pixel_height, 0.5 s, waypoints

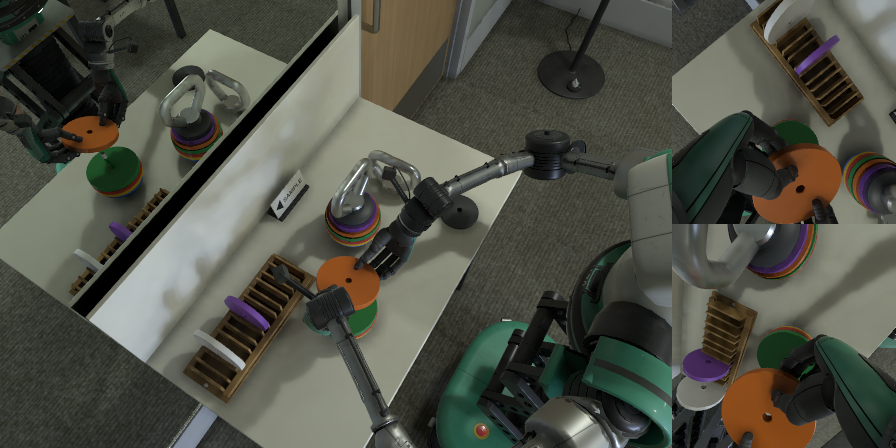R 13 1038 478, -75 29 -59, 13 94 30, 12, tips 16 36 123, 22 65 126, 5 62 124, -13 59 121, -28 61 109. L -46 1012 405, 30 62 72, 50 -75 44, 8, tips 17 -36 123, 20 -60 126, 4 -57 126, -12 -56 121, -27 -56 109. Base. Camera 1240, -3 87 49, 100 4 0

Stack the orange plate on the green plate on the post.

R360273167521504476489t503527488i498477491m500492496r501496499l501499500 L331307166513501482492t501470486i500527488m500509495r500503498l501501499 B500500500
